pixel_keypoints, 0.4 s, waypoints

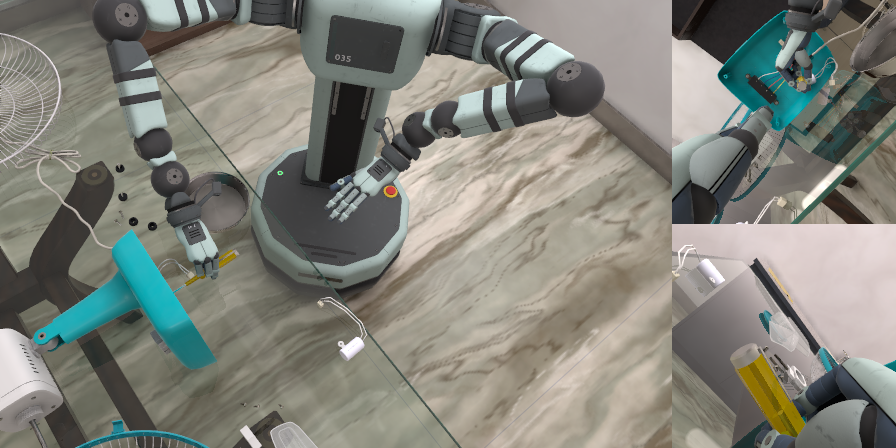R -243 99 1167, 5 78 63, 51 52 -68, 0, tips 14 35 103, 15 42 104, 5 39 51, -9 36 47. L 38 -43 1232, -31 64 70, 66 -38 65, 25, tips 47 -87 62, 23 -122 80, 4 -126 89, -15 -121 82. Camera 1133, 11 -50 -86

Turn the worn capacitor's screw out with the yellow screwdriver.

R372522483371566500376578504t502530482i505475484m500499501r500500500 L538406500525461501509475498t500500501i500500500m500497497r500500500
